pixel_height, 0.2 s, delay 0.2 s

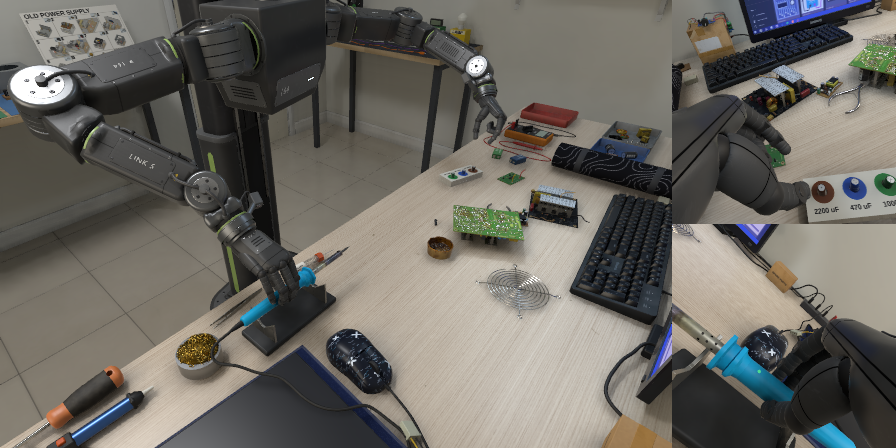R -87 476 490, 23 96 -14, 76 -26 -60, 16, tips 12 23 104, 17 51 105, 3 51 105, -10 51 103, -23 47 92. L 409 446 1059, -35 87 -36, -72 0 70, 18, tips 13 -18 104, 13 -60 106, 5 -37 62, -8 -34 56, -18 -33 50. Base. Camera 553, 0 57 82, 100 1 0

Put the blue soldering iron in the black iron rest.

R287297057501502500485t500515496i500491497m500496498r500499500l500500500 L483137107500500500501t500500500i500500500m499500500r500500499l500500500
